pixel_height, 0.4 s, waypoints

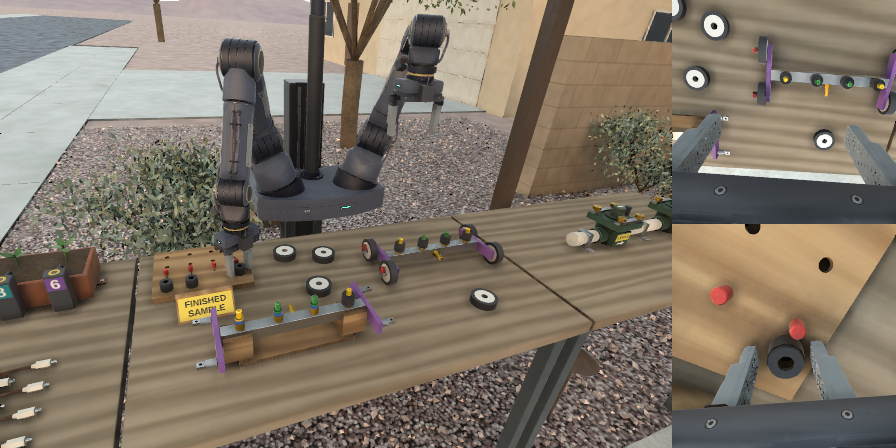R -225 609 855, 0 100 0, 62 0 78, 46. L 208 234 964, 0 100 0, 94 0 35, 110. Base. Camera 641, 3 47 88, 100 -6 0

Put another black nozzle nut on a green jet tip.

R238267033500500501460 L411129408 B500500500
